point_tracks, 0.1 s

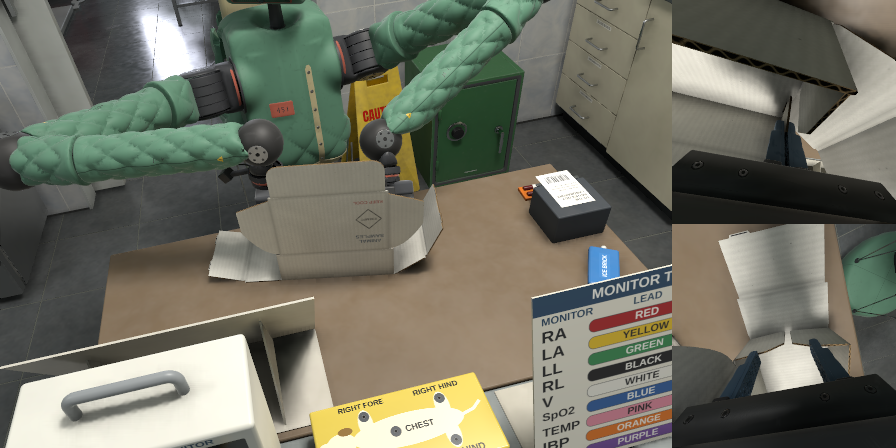R -124 8 1128, 9 76 64, -5 -64 77, 68. L 113 33 1123, 10 99 10, 99 -10 -2, 2. Base. Camera 832, -8 -74 -67
0: (266.9, 180.4, 1.051)
1: (275.7, 240.5, 1.094)
2: (277.2, 213.5, 1.162)
10: (383.7, 182.0, 1.110)
11: (394.1, 238.3, 1.122)
12: (383.7, 239.4, 1.123)
base: (0.000, 0.000, 0.000)

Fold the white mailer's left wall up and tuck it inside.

0: (271.4, 183.3, 1.058)
1: (279.7, 242.4, 1.104)
2: (281.1, 214.5, 1.170)
10: (383.8, 182.0, 1.114)
11: (393.8, 238.2, 1.126)
12: (384.4, 239.1, 1.126)
